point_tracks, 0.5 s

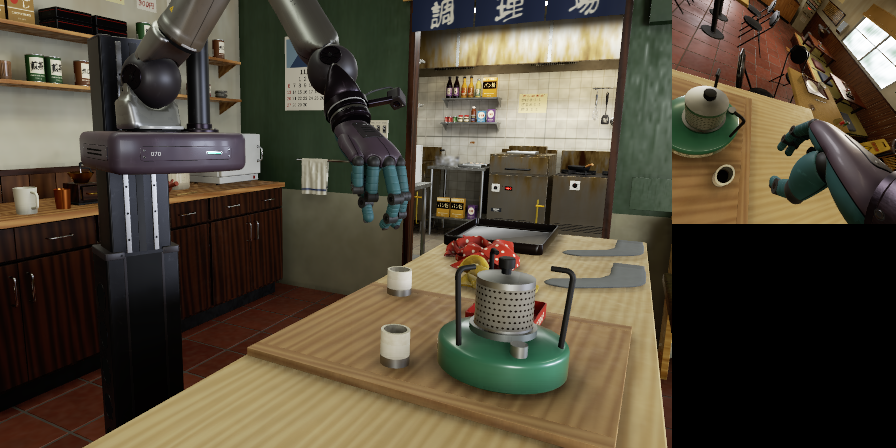R 61 -11 745, -1 98 18, 49 16 -86, 39, tips 15 20 124, 24 74 125, 6 74 125, -10 40 66, -21 39 60. Base. Camera 368, 1 -98 -17
0: (380.4, 128.8, 0.724)
1: (366.9, 212.3, 0.770)
2: (390.2, 218.4, 0.720)
3: (0.015, 0.020, 0.124)
4: (0.024, 0.074, 0.125)
5: (0.006, 0.074, 0.125)
6: (-0.010, 0.040, 0.066)
7: (-0.021, 0.039, 0.060)
base: (0.000, 0.000, 0.000)

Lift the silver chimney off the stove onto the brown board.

0: (482.8, 139.9, 0.742)
1: (464.5, 220.7, 0.790)
2: (491.8, 227.5, 0.737)
6: (-0.009, 0.040, 0.066)
